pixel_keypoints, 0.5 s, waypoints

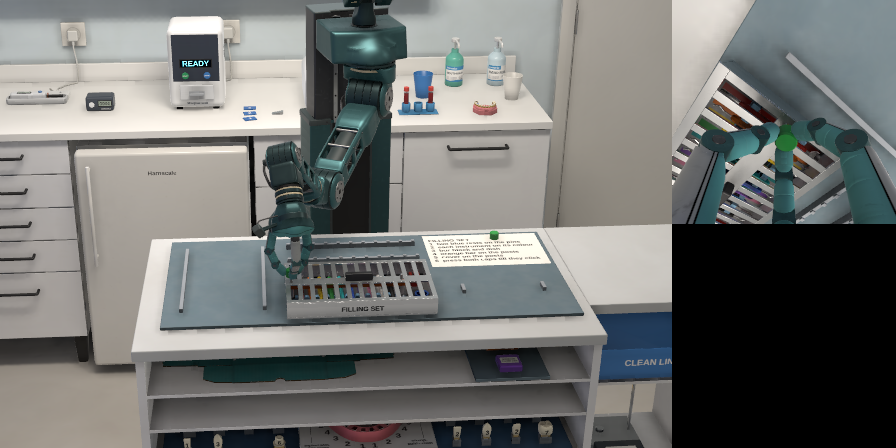R -96 100 2365, -1 92 40, -25 -39 89, 15, tips 0 -14 152, 15 9 152, -14 8 151. Base. Camera 1139, 0 -91 -41

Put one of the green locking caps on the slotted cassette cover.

R454498502456577504453571499t500518490i477486485m521489488 B500500500
